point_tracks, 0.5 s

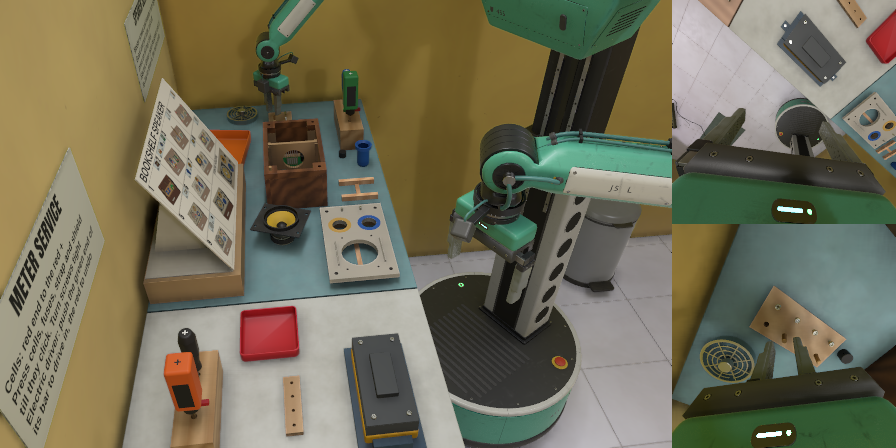R -200 -369 1829, 1 76 65, 78 40 -48, 28. L 227 73 877, 1 76 65, -60 -51 61, 110. Base. Camera 963, -1 -76 -65
0: (269.5, 73.4, 1.750)
1: (267.3, 105.9, 1.840)
2: (278.1, 110.4, 1.817)
10: (495.3, 210.0, 0.799)
11: (451.4, 247.4, 0.917)
12: (515.7, 295.3, 0.838)
base: (0.000, 0.000, 0.000)

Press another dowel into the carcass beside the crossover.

0: (269.7, 77.3, 1.758)
1: (267.5, 109.4, 1.848)
2: (278.2, 114.0, 1.825)
10: (495.2, 210.0, 0.799)
11: (451.2, 247.4, 0.917)
12: (515.4, 295.2, 0.838)
